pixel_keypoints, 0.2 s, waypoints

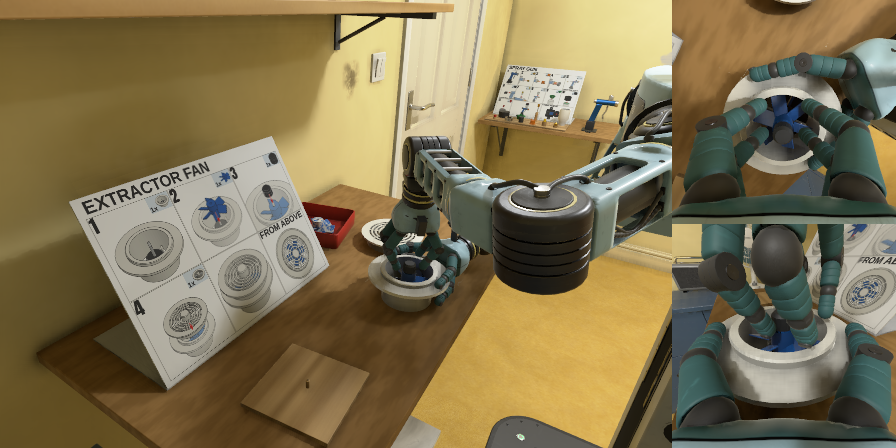R 152 100 872, -81 34 -48, -59 -38 71, 112, tips 20 -68 130, 19 71 129, -19 70 130, -19 -70 129. L 140 65 862, -3 79 61, 100 -2 8, 35, tips 19 26 131, 19 -25 131, -19 -26 131, -19 25 131. Base. Camera 520, 2 -89 -45

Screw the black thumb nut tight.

R617543502601603503553556502t498500500i500500500m500501500r500500500 L581472501576542514555558477t500500500i500500500m500499500r500500500 B500500500
